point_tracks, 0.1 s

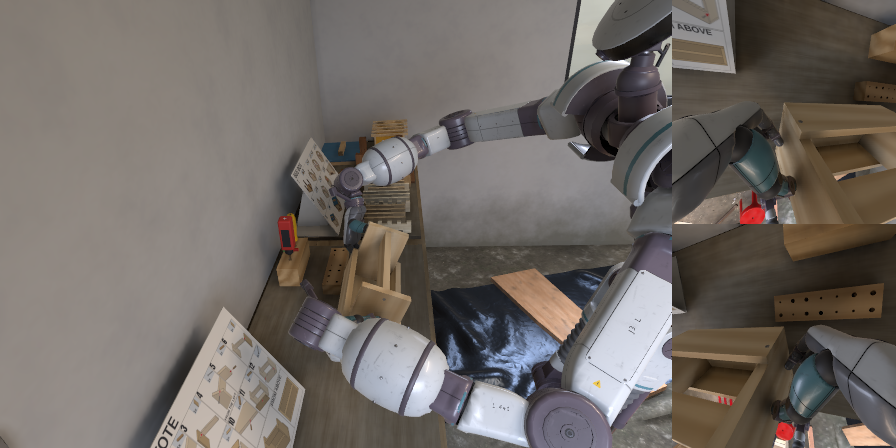R 116 94 1334, 60 61 -51, -36 78 51, 38, tips 19 18 153, 21 100 154, 8 54 93. L 76 261 1053, 77 -5 64, 37 -78 -50, 38, tips 19 -19 153, 21 -99 155, 9 -55 93. Base. Camera 1704, -9 -87 -49
0: (348.6, 229.3, 1.396)
1: (376.6, 246.3, 1.319)
2: (369.0, 260.4, 1.349)
3: (0.019, 0.018, 0.153)
4: (0.021, 0.100, 0.154)
5: (0.008, 0.054, 0.093)
10: (328.0, 341.4, 0.976)
11: (371.4, 322.5, 1.038)
12: (361.7, 338.2, 1.067)
13: (0.019, -0.019, 0.153)
14: (0.021, -0.099, 0.155)
15: (0.009, -0.055, 0.093)
base: (0.000, 0.000, 0.000)

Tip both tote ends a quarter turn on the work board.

0: (348.5, 236.6, 1.389)
1: (376.8, 249.8, 1.305)
2: (371.4, 265.7, 1.336)
3: (0.042, 0.011, 0.154)
4: (0.026, 0.093, 0.155)
5: (0.008, 0.055, 0.093)
10: (330.3, 342.5, 0.997)
11: (372.4, 318.7, 1.053)
12: (366.0, 335.5, 1.084)
13: (0.040, -0.015, 0.154)
14: (0.026, -0.092, 0.155)
15: (0.009, -0.054, 0.092)
